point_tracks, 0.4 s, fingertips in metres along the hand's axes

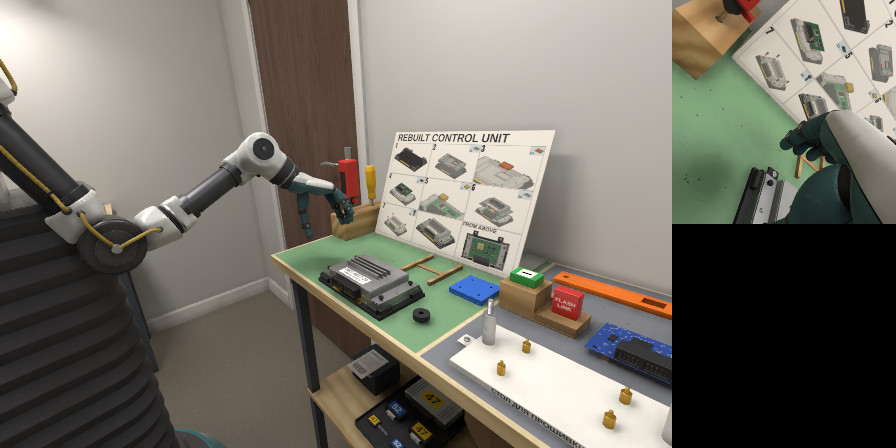R -23 3 762, 29 94 17, 84 -34 43, 79, tips 15 1 125, 21 94 127, 4 97 126, -13 97 122, -28 98 106. Base. Camera 356, -9 -94 -32
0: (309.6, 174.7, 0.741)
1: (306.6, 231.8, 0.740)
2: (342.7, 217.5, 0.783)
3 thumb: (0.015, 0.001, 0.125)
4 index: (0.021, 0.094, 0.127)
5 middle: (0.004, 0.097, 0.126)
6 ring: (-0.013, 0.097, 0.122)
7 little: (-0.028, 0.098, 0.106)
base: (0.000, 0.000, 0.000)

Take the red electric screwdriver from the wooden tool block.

0: (319.5, 135.6, 0.768)
1: (314.8, 189.9, 0.777)
2: (345.1, 181.1, 0.817)
3 thumb: (0.015, 0.005, 0.125)
4 index: (0.021, 0.089, 0.126)
5 middle: (0.004, 0.088, 0.126)
6 ring: (-0.013, 0.088, 0.122)
7 little: (-0.028, 0.090, 0.109)
